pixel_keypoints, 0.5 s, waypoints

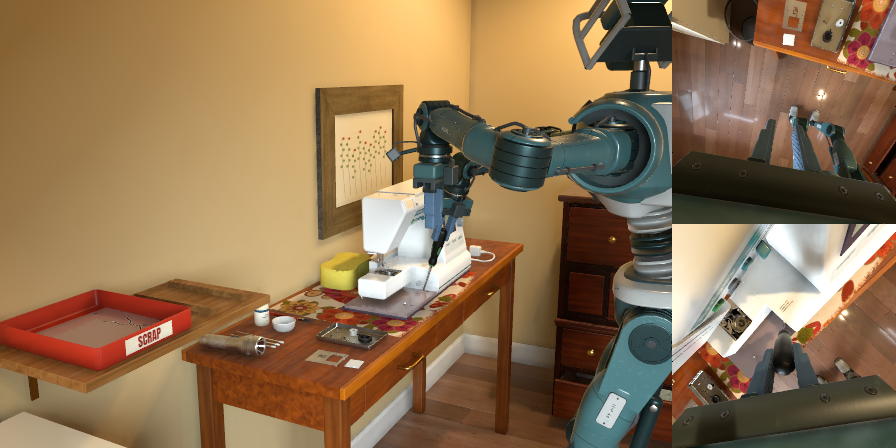R 289 33 1892, -23 90 37, 88 4 47, 25. L 196 -6 1379, 1 98 22, 49 -20 85, 24. Base. Camera 1382, -2 -98 -21

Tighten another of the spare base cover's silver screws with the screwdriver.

R615457499603519500602515499 L597406500601491502591497498 B500500500
